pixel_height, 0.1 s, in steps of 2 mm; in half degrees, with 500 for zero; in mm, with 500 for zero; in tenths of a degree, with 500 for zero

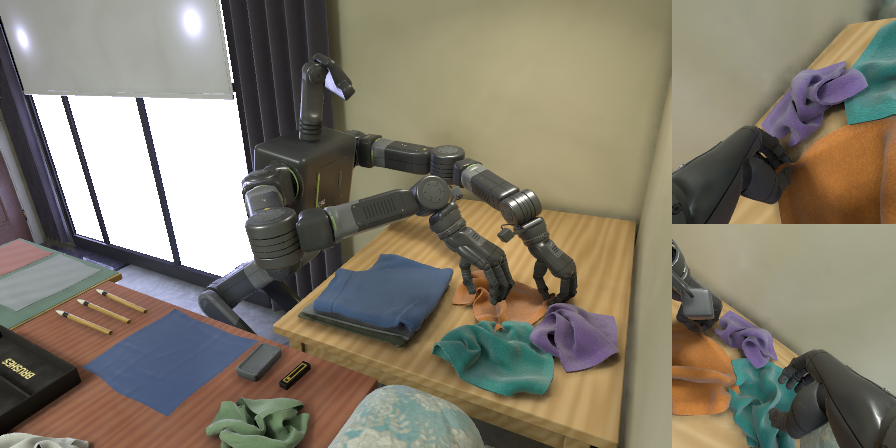R 262 506 789, 6 100 -4, 82 -7 -56, 35, tips 15 22 124, 21 72 125, 4 72 125, -13 73 122, -28 75 110. L 453 619 918, -4 100 4, -70 -6 71, 0, tips 16 -45 120, 21 -60 124, 4 -61 123, -13 -62 122, -27 -63 110. Base. Camera 1413, -3 40 92, 100 7 0

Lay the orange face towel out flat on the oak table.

R484290454500500500501t500500500i500500500m500500500r500500500l500500500 L547297397501500502499t504474484i499520492m501510497r500505500l500504500 B500500500
